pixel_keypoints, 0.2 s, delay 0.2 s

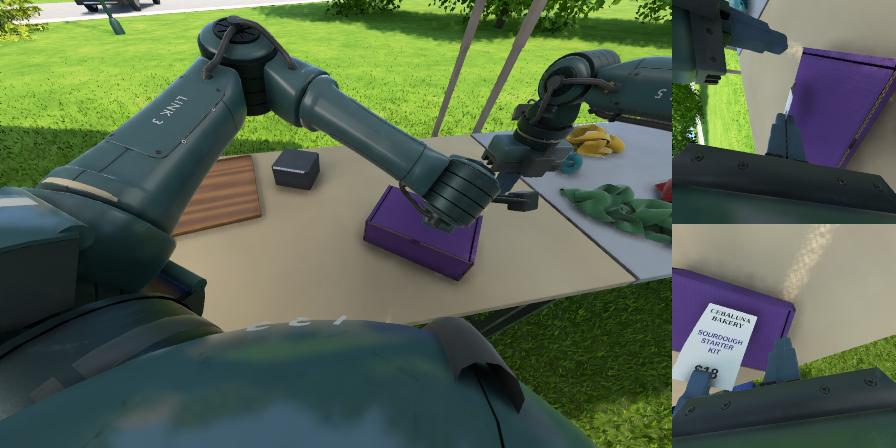R 327 -59 461, 0 66 75, 100 -1 0, 0. L 218 -57 442, 39 -11 91, -30 92 24, 0. Base. Head 26 49. Camera 470, 0 -66 -75

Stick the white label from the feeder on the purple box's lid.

R695374501651456500663456500 L609479550603480538606467539 B500500500
